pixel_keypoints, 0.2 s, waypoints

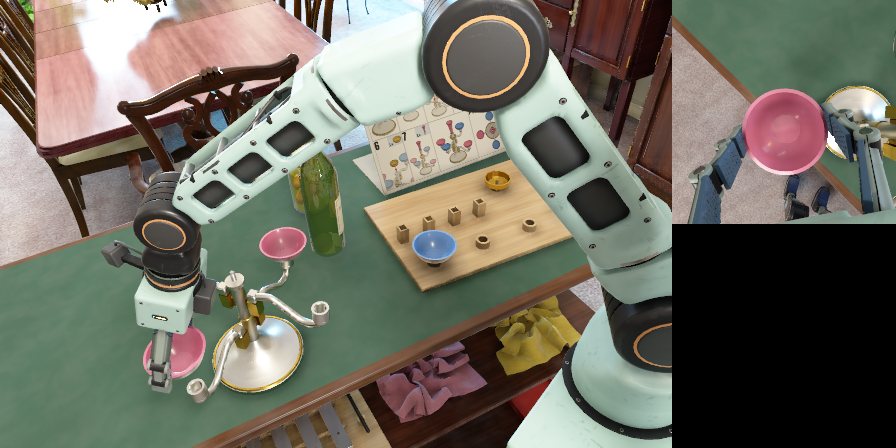R -233 183 758, -21 70 69, 10 -68 72, 87. Base. Camera 819, -10 -76 -65

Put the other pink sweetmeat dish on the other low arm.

R338624511327744512349653507 B500500500
